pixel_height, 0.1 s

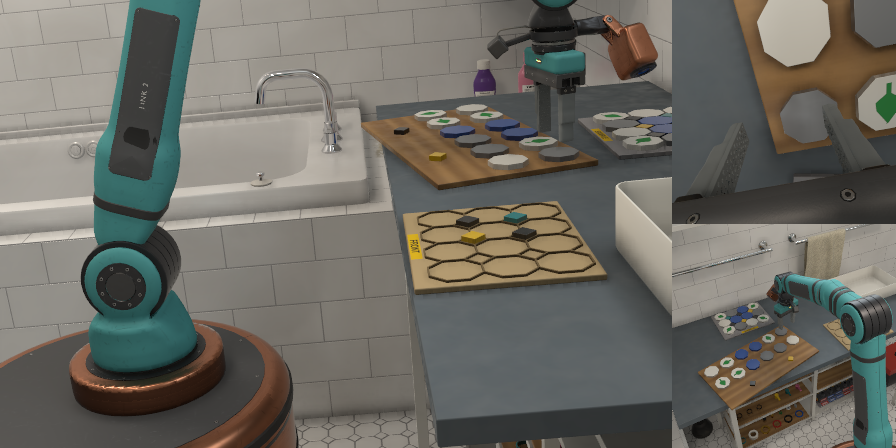R 304 352 1416, 0 100 0, -24 0 97, 65. Camera 415, -3 32 95, 100 9 0

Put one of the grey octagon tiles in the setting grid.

R556128056500505499500
